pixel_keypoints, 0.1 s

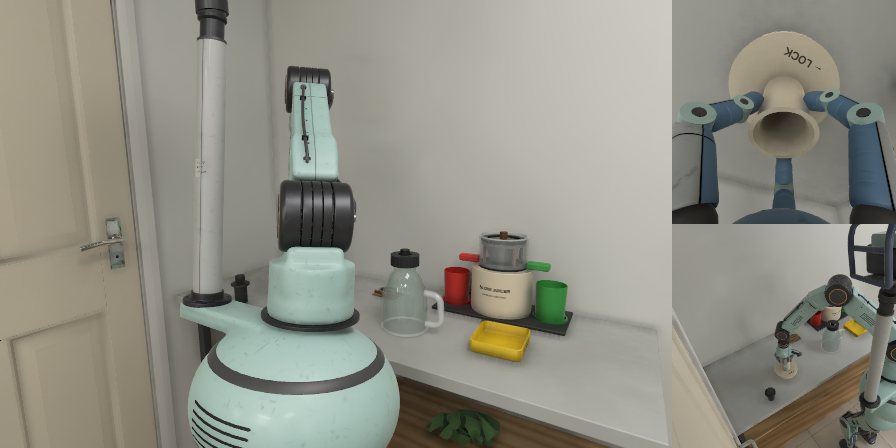R -106 152 1254, 2 98 18, -81 -9 57, 44, tips 0 -30 146, 26 15 146, -26 15 146. Base. Camera 449, -2 -99 -17

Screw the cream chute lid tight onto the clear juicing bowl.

R474500493481560498468557489t500513496i484491493m517491493 B500500500
